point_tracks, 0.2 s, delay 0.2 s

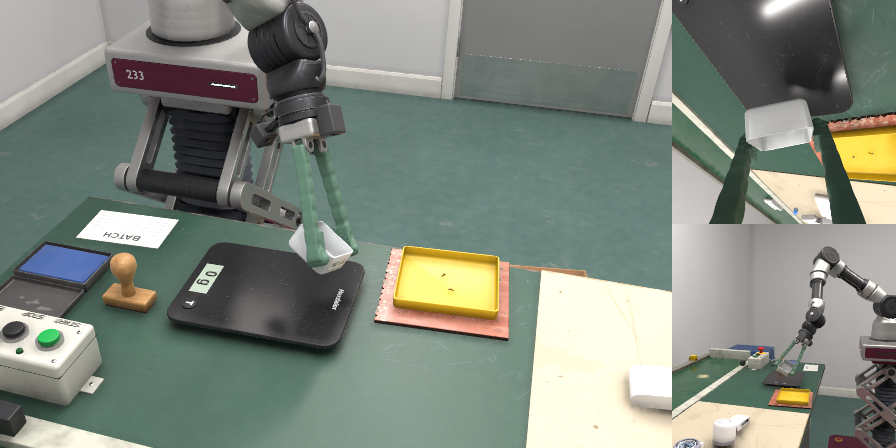R -4 31 870, 21 98 1, 45 -11 88, 64. Camera 588, 0 -84 -55
0: (310.8, 152.0, 0.869)
1: (314.9, 253.4, 0.833)
2: (346.6, 243.7, 0.908)

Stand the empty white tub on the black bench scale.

0: (275.2, 161.2, 0.875)
1: (294.1, 258.8, 0.844)
2: (330.1, 244.8, 0.895)
